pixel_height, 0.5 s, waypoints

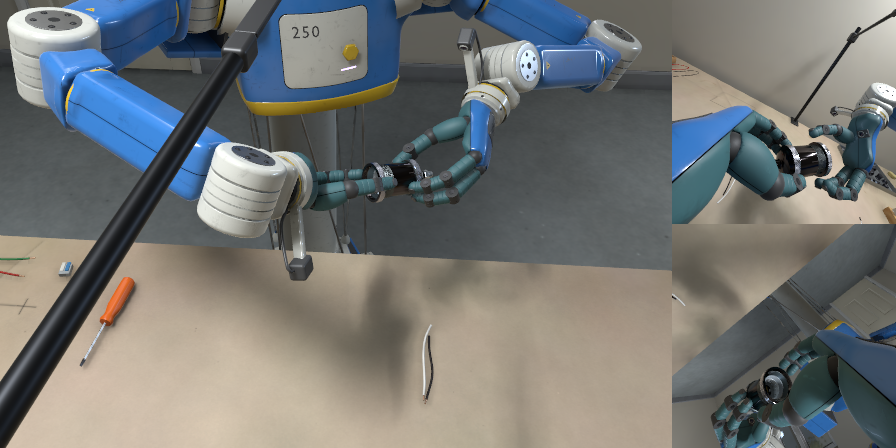R 39 475 554, 89 21 40, -44 58 68, 59, tips 15 10 125, 21 84 126, 4 83 125. L 95 483 579, -89 34 -30, -34 -7 94, 38, tips 15 -19 124, 21 -71 125, 4 -73 125. Base. Camera 742, 0 70 71, 100 0 0

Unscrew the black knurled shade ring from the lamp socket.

R368182267498500499487t500510500i500490500m500495500 L410174260502500500485t502471492i499517495m501512497 B500500500
